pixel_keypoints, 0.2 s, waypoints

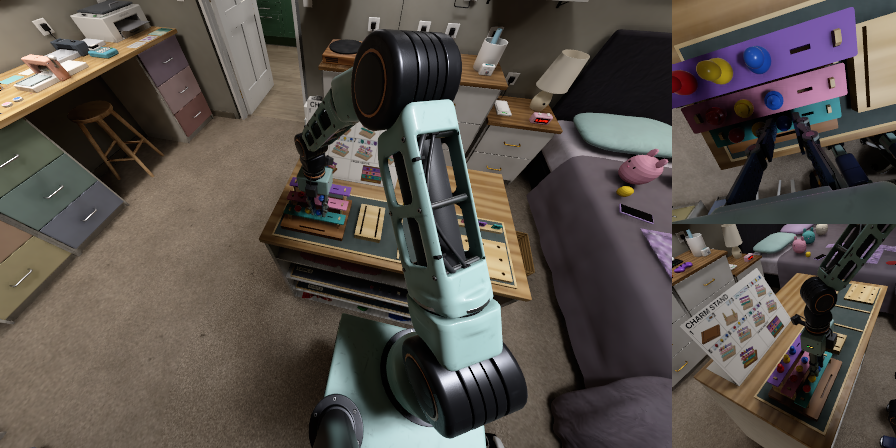R -62 -50 805, 0 56 83, 97 20 -14, 29. Base. Camera 731, 0 -56 -83

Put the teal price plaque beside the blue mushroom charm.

R479440485 B500500500
